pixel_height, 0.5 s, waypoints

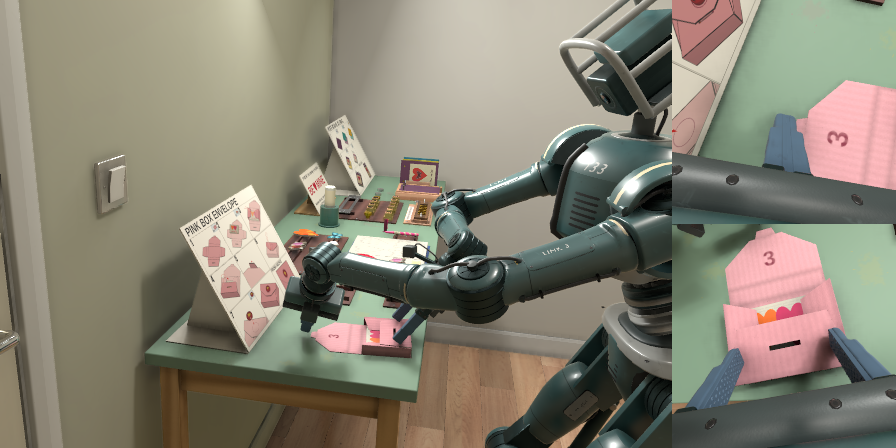R 152 559 1159, -58 82 5, 8 0 100, 92. L -38 572 1172, -15 85 51, 98 21 -6, 0. Base. Camera 597, 1 29 96, 100 -4 0

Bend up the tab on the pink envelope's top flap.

R398328030500500499500 L306329014500501500501
